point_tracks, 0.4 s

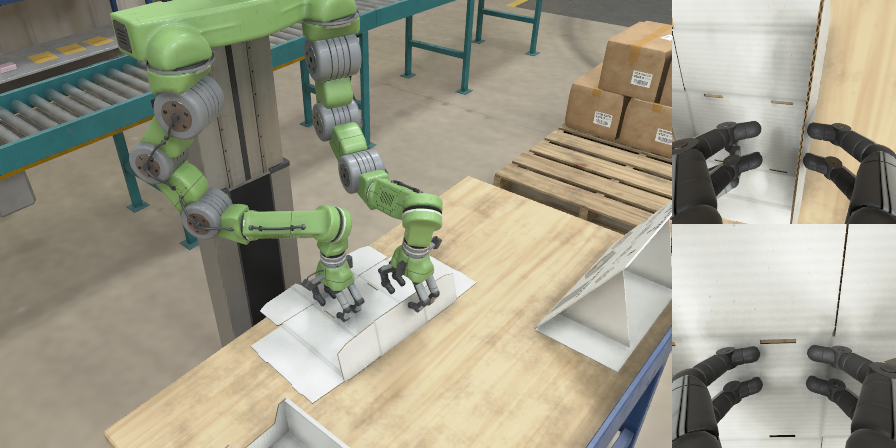R 2 206 1484, 5 82 58, -66 -40 63, 46, tips 18 -31 131, 18 31 131, -18 31 131, -18 -31 131. L 162 168 1398, -5 75 65, 69 50 -52, 44, tips 18 30 130, 18 -30 130, -18 -30 130, -18 29 130. Base. Camera 1839, -5 -82 -57
0: (333.2, 269.4, 1.415)
1: (345.0, 314.1, 1.463)
2: (327.1, 300.8, 1.505)
3: (0.018, -0.031, 0.131)
4: (0.018, 0.031, 0.131)
5: (-0.018, 0.031, 0.131)
6: (-0.018, -0.031, 0.131)
10: (412.5, 258.6, 1.320)
11: (416.0, 304.1, 1.381)
12: (394.9, 288.3, 1.415)
13: (0.018, 0.030, 0.130)
14: (0.018, -0.030, 0.130)
15: (-0.018, -0.030, 0.130)
16: (-0.018, 0.029, 0.130)
base: (0.000, 0.000, 0.000)

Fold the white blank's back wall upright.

0: (332.4, 272.6, 1.422)
1: (344.5, 317.7, 1.468)
2: (325.6, 303.3, 1.513)
4: (0.018, 0.037, 0.134)
5: (-0.018, 0.035, 0.134)
6: (-0.018, -0.035, 0.134)
10: (398.0, 255.4, 1.356)
11: (403.3, 300.4, 1.415)
12: (384.1, 285.5, 1.451)
13: (0.018, 0.029, 0.130)
14: (0.018, -0.031, 0.131)
15: (-0.018, -0.031, 0.131)
16: (-0.018, 0.031, 0.131)
